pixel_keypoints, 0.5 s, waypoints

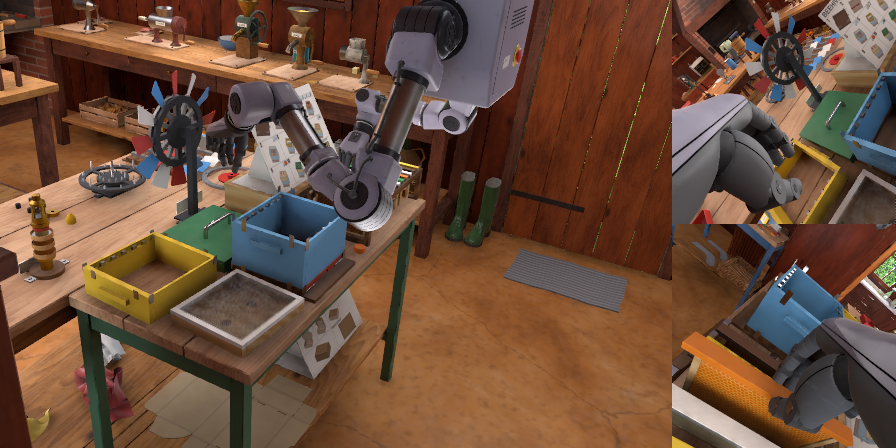R 59 -159 2023, -11 91 40, -45 32 -83, 12, tips 14 34 124, 22 60 126, 5 61 124, -11 40 60, -27 38 55. L -241 -139 1444, -13 84 53, 54 50 -68, 23, tips 15 -28 124, 22 -66 125, 5 -66 125, -11 -40 66, -27 -38 59. Base. Camera 962, 8 -89 -46

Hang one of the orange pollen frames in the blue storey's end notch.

R518327468515382466512384471t505529487i499483493m500488494r500501496l500501497 L398337500400416498391402502t500500500i500500500m500500500r500499499l500500500
